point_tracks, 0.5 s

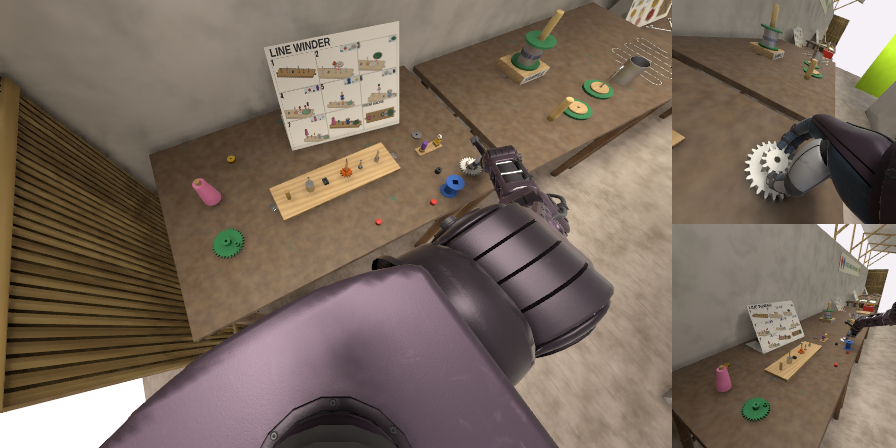R 468 -203 796, -18 10 98, 87 -45 20, 30, tips 13 19 104, 19 61 105, 5 61 105, -8 34 52, -17 33 47. Base. Head -30 66. Camera 669, 0 -41 -91
0: (504.4, 148.9, 0.679)
1: (467.5, 166.2, 0.791)
2: (478.5, 160.3, 0.801)
3: (0.013, 0.019, 0.104)
4: (0.019, 0.061, 0.105)
5: (0.005, 0.061, 0.105)
6: (-0.008, 0.034, 0.052)
7: (-0.017, 0.033, 0.047)
base: (0.000, 0.000, 0.000)
head: (-0.524, 1.149)

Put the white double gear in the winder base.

0: (505.6, 145.0, 0.665)
1: (469.5, 162.3, 0.778)
2: (477.1, 158.2, 0.786)
3: (0.014, 0.033, 0.101)
4: (0.019, 0.052, 0.103)
5: (0.005, 0.053, 0.102)
6: (-0.008, 0.034, 0.050)
7: (-0.017, 0.033, 0.044)
